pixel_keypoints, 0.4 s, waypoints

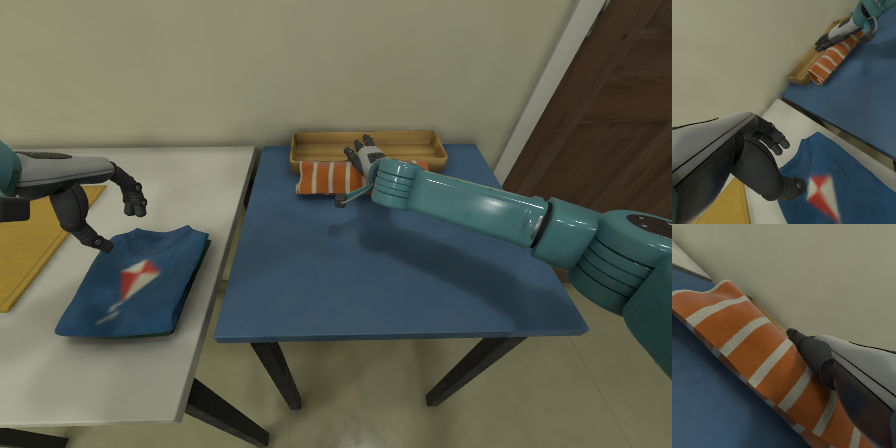R 65 -96 654, -3 32 95, -7 -94 32, 27, tips 52 104 77, 26 139 103, 4 153 102. L -296 1 395, 0 67 74, -16 73 -67, 49, tips 15 -15 124, 21 -79 125, 4 -79 125. Base. Head 1 48. Camera 423, 0 -67 -74

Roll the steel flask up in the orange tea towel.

R534393514528452510526420513t505499499i500504494m500500500 L224387503266531498301472506t500500500i500500500m500500500 B500500500
